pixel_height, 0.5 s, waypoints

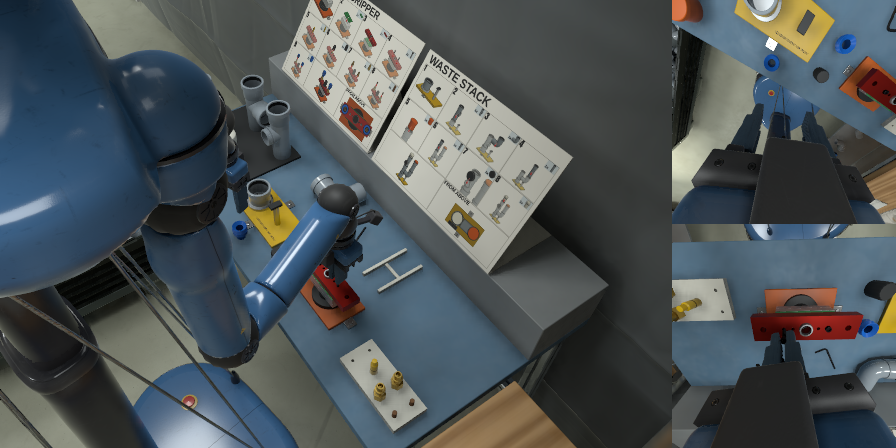R 2 1071 756, 0 100 0, -68 0 73, 9. L -234 1002 910, 0 100 0, 81 0 -59, 57. Base. Camera 1204, 0 77 64, 100 0 0

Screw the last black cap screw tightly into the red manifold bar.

R337280107500500500491 L230198201 B500500500
